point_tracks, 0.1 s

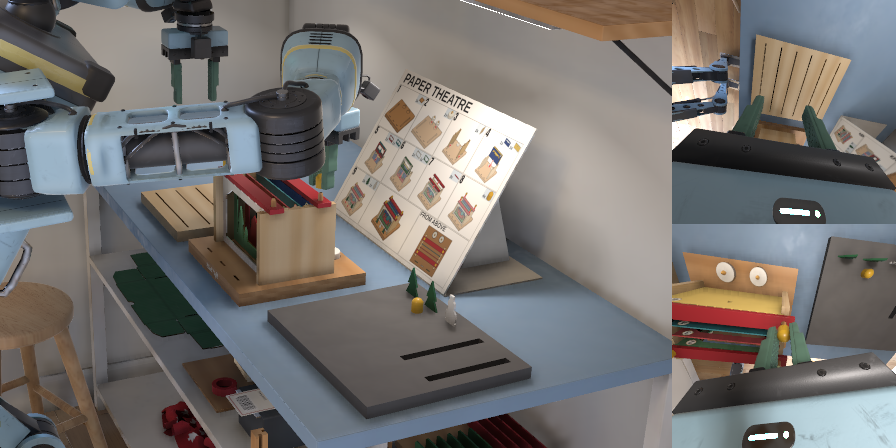R -22 -70 1747, -3 93 36, 72 27 -64, 17. L -257 -235 2045, -4 93 36, 90 -12 41, 55. Base. Camera 1535, 3 -93 -36
0: (322.8, 103.7, 1.703)
1: (312.3, 175.4, 1.759)
2: (329.1, 181.2, 1.735)
10: (193.8, 28.8, 2.001)
11: (213.5, 92.5, 2.060)
12: (174.6, 95.6, 2.029)
base: (0.000, 0.000, 0.000)

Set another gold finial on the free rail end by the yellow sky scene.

0: (323.1, 106.5, 1.705)
1: (316.0, 179.4, 1.755)
2: (325.1, 182.6, 1.742)
10: (193.8, 28.7, 2.001)
11: (213.6, 92.5, 2.060)
12: (174.6, 95.6, 2.029)
